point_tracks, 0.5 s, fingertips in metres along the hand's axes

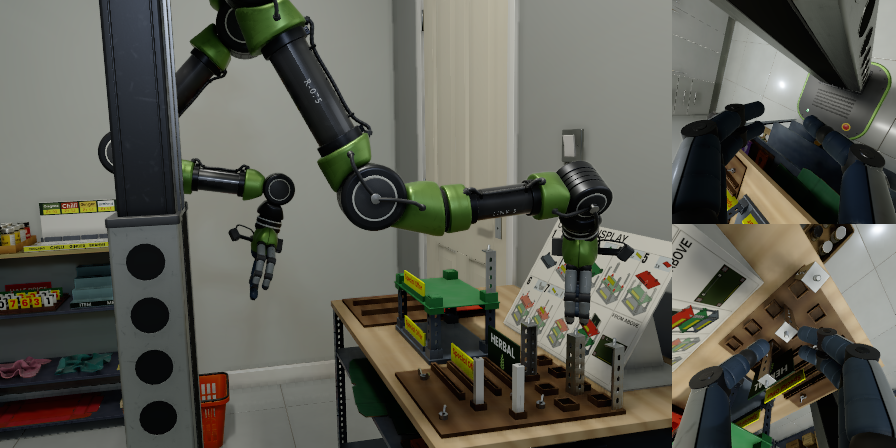R 431 157 1034, 2 99 14, -41 14 -90, 29, tips 0 -24 146, 12 23 146, -12 22 147. L -172 139 1272, -6 83 -56, -36 50 79, 40, tips 0 29 146, 12 -28 146, -12 -28 147. Base. Camera 474, -3 -99 -14
0: (578.9, 245.0, 1.017)
1: (576.8, 307.4, 1.056)
2: (575.9, 315.0, 1.011)
3 thumb: (0.000, -0.024, 0.146)
4 index: (0.012, 0.023, 0.146)
5 middle: (-0.012, 0.022, 0.147)
10: (263.6, 240.1, 1.338)
11: (253.1, 291.8, 1.295)
12: (260.1, 280.4, 1.248)
13 thumb: (0.000, 0.029, 0.146)
14 index: (0.012, -0.028, 0.146)
15 middle: (-0.012, -0.028, 0.147)
base: (0.000, 0.000, 0.000)

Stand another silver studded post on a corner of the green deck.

0: (577.9, 246.5, 1.017)
1: (576.2, 308.9, 1.056)
2: (575.4, 316.6, 1.012)
5 middle: (-0.012, 0.023, 0.147)
10: (263.4, 240.1, 1.339)
11: (252.9, 291.8, 1.296)
12: (259.9, 280.4, 1.248)
13 thumb: (0.000, 0.030, 0.146)
